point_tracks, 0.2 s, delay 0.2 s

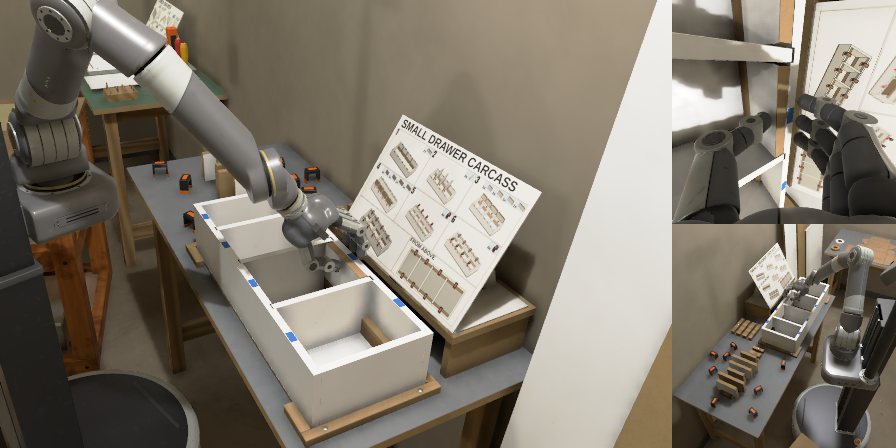R 14 62 1257, 52 53 67, 70 -71 2, 32, tips 0 -29 176, 30 26 178, 0 26 178, -30 26 179. Base. Camera 835, 5 -86 -50
0: (310.3, 221.8, 1.177)
1: (333.1, 261.4, 1.257)
2: (350.4, 243.7, 1.258)
3: (0.000, -0.029, 0.176)
4: (0.030, 0.026, 0.178)
5: (0.000, 0.026, 0.178)
6: (-0.030, 0.026, 0.179)
base: (0.000, 0.000, 0.000)

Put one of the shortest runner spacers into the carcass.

0: (317.7, 193.0, 1.171)
1: (329.5, 241.5, 1.244)
2: (349.6, 227.5, 1.251)
3: (0.000, -0.028, 0.177)
6: (-0.030, 0.026, 0.178)
